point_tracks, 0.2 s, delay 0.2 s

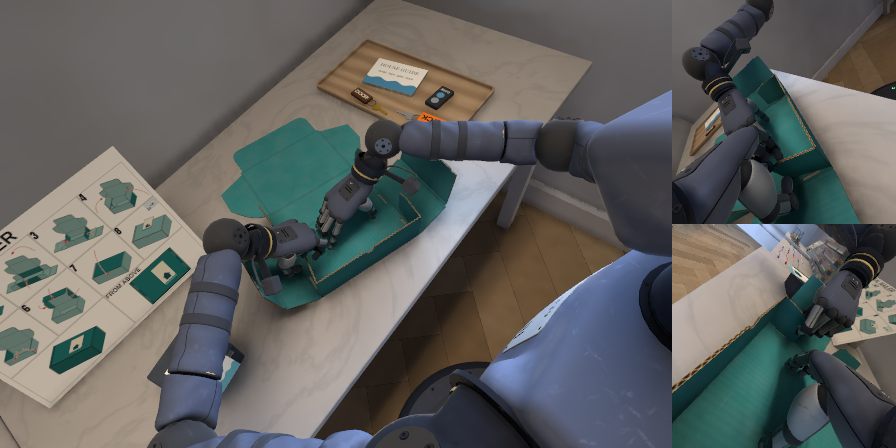R 34 10 936, 10 53 84, -81 53 -24, 96, tips 15 -10 123, 21 107 124, 6 109 125, -12 107 122, -28 103 103. L -58 81 866, 13 52 84, -81 55 -22, 13, tips 17 -27 107, 17 -67 107, 6 -44 70, -10 -41 62, -21 -39 57. Base. Camera 811, -13 -53 -84
0: (346.2, 195.7, 0.835)
1: (371.5, 213.8, 0.950)
2: (328.7, 242.2, 0.922)
3: (0.015, -0.010, 0.123)
4: (0.021, 0.107, 0.124)
5: (0.006, 0.109, 0.125)
6: (-0.012, 0.107, 0.122)
7: (-0.028, 0.103, 0.103)
10: (294.1, 233.4, 0.765)
11: (299.7, 267.9, 0.863)
12: (313.2, 258.5, 0.870)
13: (0.017, -0.027, 0.107)
14: (0.017, -0.067, 0.107)
15: (0.006, -0.044, 0.070)
16: (-0.010, -0.041, 0.062)
17: (-0.021, -0.039, 0.057)
base: (0.000, 0.000, 0.000)

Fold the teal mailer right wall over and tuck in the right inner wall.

0: (347.3, 200.1, 0.846)
1: (372.2, 217.9, 0.959)
2: (333.3, 244.8, 0.935)
3: (0.018, -0.008, 0.123)
4: (0.021, 0.105, 0.124)
5: (0.006, 0.100, 0.127)
7: (-0.028, 0.104, 0.102)
10: (284.5, 221.9, 0.776)
11: (291.1, 257.8, 0.872)
12: (304.6, 248.6, 0.880)
13: (0.018, -0.027, 0.107)
15: (0.006, -0.045, 0.082)
16: (-0.010, -0.040, 0.065)
17: (-0.021, -0.040, 0.059)
